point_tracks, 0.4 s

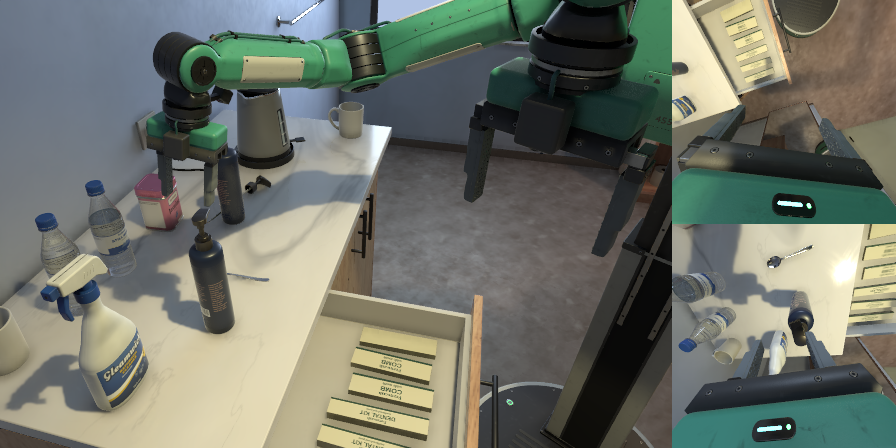R -240 -51 802, -15 84 52, 96 24 -11, 62. L 177 -11 438, 1 81 58, 73 40 -56, 110. Camera 850, 0 -81 -58
0: (186.5, 121.4, 0.739)
1: (163.7, 185.7, 0.806)
2: (210.8, 197.4, 0.797)
10: (570.7, 76.8, 0.368)
11: (610.2, 240.5, 0.402)
12: (469.6, 184.3, 0.475)

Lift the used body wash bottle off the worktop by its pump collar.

0: (175.9, 131.9, 0.720)
1: (165.8, 199.6, 0.794)
2: (215.7, 201.9, 0.787)
10: (572.0, 76.6, 0.368)
11: (611.1, 240.5, 0.401)
12: (470.3, 184.1, 0.474)
